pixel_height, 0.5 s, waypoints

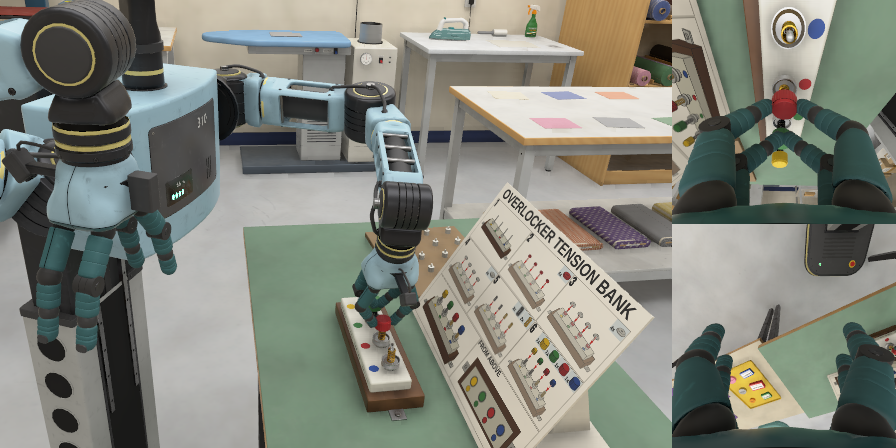R -191 312 481, 0 100 0, 28 0 96, 112, tips 19 -66 131, 19 66 131, -19 66 131, -19 -66 131. L 100 559 837, -6 97 25, -97 0 -24, 18, tips 19 18 131, 19 -17 131, -19 -6 128, -19 5 128. Base. Camera 660, 2 44 90, 100 -5 0

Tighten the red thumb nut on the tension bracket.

R113290348500500500500 L392313101500660500485t500488495i500520491m500513494r500488494 B500500500
